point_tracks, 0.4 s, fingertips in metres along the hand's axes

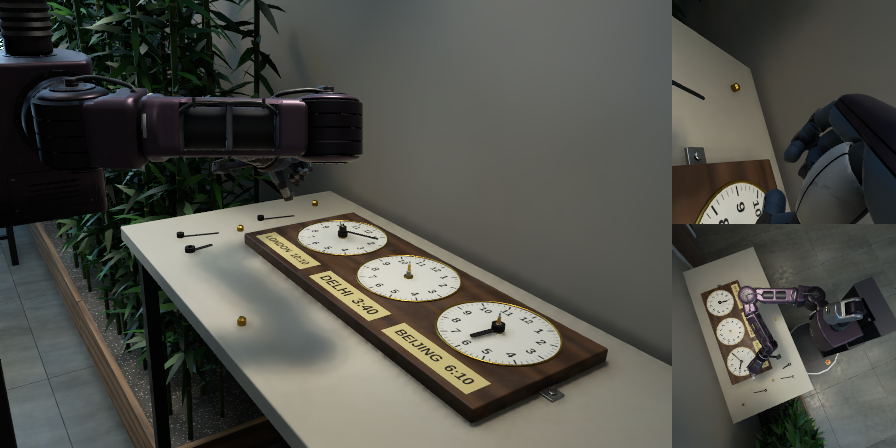R -76 -60 1192, 37 78 50, 23 -60 77, 14, tips 14 21 90, 14 58 91, 5 37 62, -8 34 55, -18 33 50. Base. Camera 474, 3 -93 -36
0: (269.0, 138.2, 1.132)
1: (292.9, 196.5, 1.179)
2: (297.8, 186.7, 1.205)
3 thumb: (0.014, 0.021, 0.090)
4 index: (0.014, 0.058, 0.091)
5 middle: (0.005, 0.037, 0.062)
6 ring: (-0.008, 0.034, 0.055)
7 little: (-0.018, 0.033, 0.050)
base: (0.000, 0.000, 0.000)

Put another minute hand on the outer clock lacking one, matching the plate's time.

0: (236.8, 132.0, 1.218)
1: (264.7, 186.3, 1.253)
2: (266.2, 179.7, 1.283)
7 little: (-0.017, 0.033, 0.050)
